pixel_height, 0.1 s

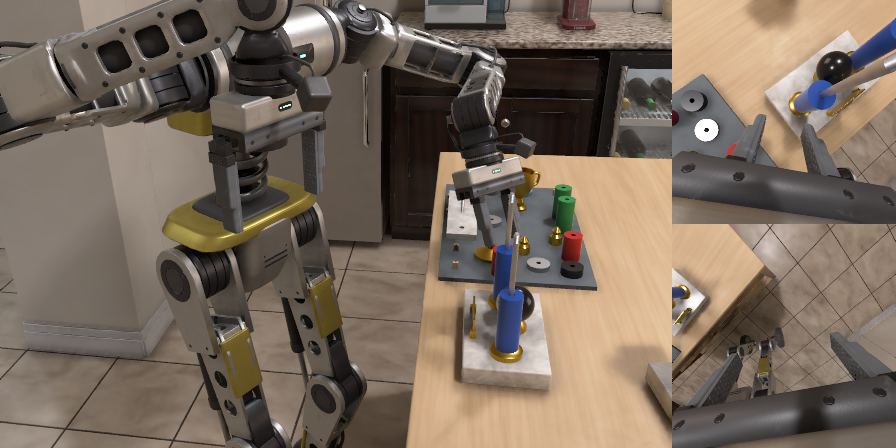R -73 302 676, 0 100 0, -65 0 -76, 110. L 262 538 1039, 22 90 -38, -87 0 -50, 45. Camera 668, -1 44 90, 100 3 0

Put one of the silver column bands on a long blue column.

R274199366 L517233114501500500513
